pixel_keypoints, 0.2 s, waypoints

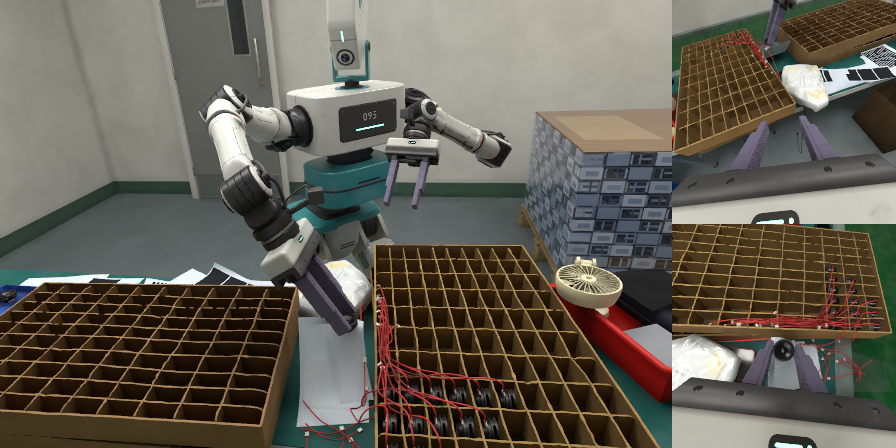R 13 154 720, 57 79 24, -19 41 -89, 39. L 157 -54 1052, -26 91 -33, -91 -12 39, 58. Camera 554, -6 -91 -41

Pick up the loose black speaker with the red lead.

R461541470508613469503641478 L574400500548463500579467500
